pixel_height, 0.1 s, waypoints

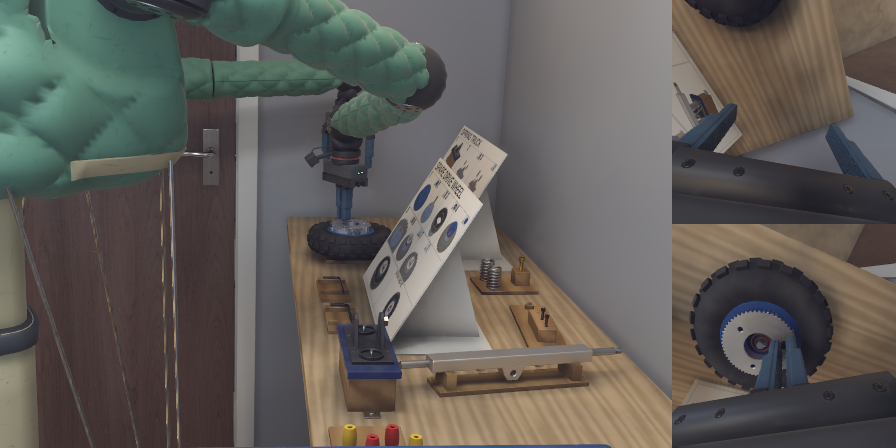R 35 498 2043, 1 100 0, -61 1 80, 7. L 41 410 2248, 0 100 0, -85 0 52, 110. Base. Camera 591, 1 25 97, 100 -3 0

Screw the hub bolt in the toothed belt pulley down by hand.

R342213094501550500493 L346160181500500500500 B500499501
